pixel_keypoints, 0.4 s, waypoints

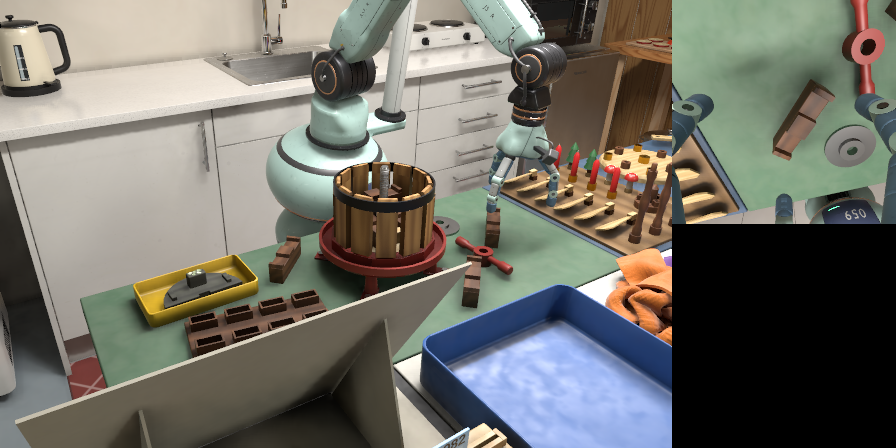R 346 -58 1133, -4 88 48, -97 -16 21, 131, tips 0 -73 146, 64 37 147, -64 37 146. Base. Camera 576, -1 -88 -47

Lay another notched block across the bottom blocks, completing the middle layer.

R681417528711507526629488527t500492500i507504500m493504500 B500500500
